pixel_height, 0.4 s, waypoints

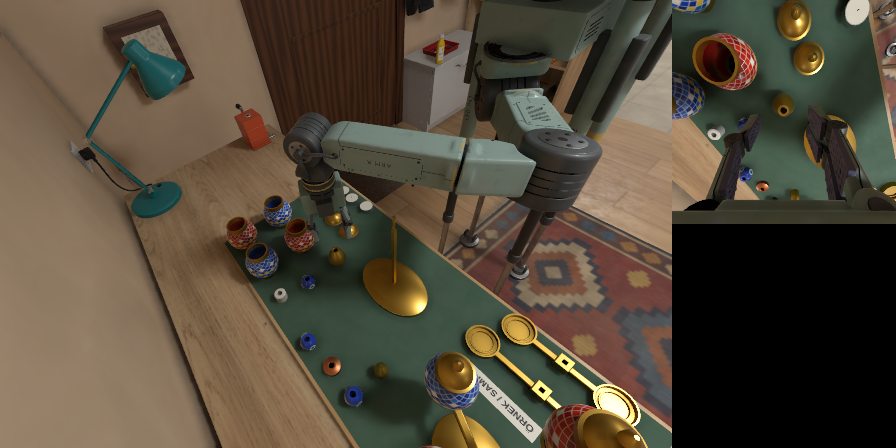R -87 535 448, 0 100 1, 98 0 18, 59. Base. Camera 664, -11 75 65, 99 14 0

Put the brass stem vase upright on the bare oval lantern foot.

R332235106444506491500 B500500500
